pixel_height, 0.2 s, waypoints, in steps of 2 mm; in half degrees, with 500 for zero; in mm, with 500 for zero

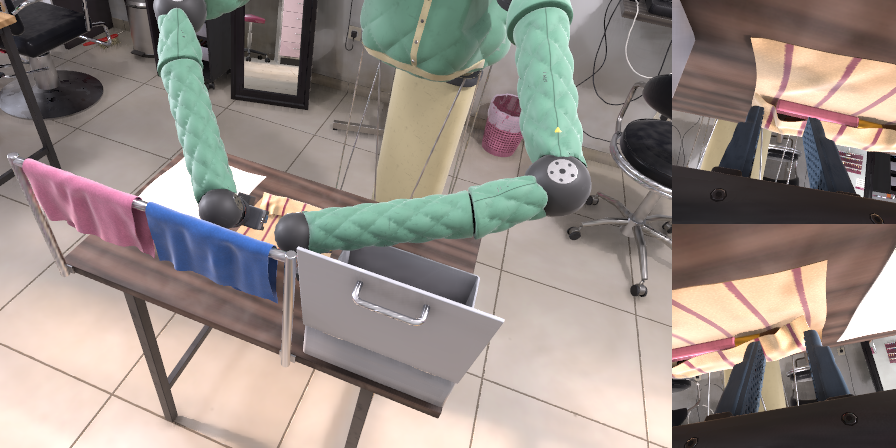R -118 838 881, 25 70 67, -94 0 35, 34. L 40 837 823, 25 70 67, -94 0 35, 34. Camera 1653, 7 69 72, 100 -10 0

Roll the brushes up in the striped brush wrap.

R250219405490500504500 L316242405490500504500
